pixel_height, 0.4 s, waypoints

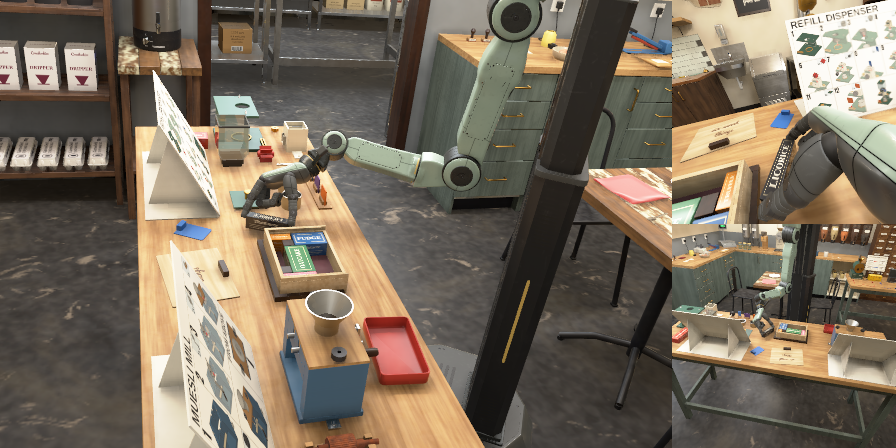R -85 833 1441, -13 71 -69, -98 0 19, 72, tips 19 -7 148, 19 118 150, 8 52 81, -13 49 73. Base. Camera 883, 5 50 86, 99 -11 0

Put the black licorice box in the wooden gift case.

R270198107498519500485t501517503i500484503m500501496r500502496 B500500500
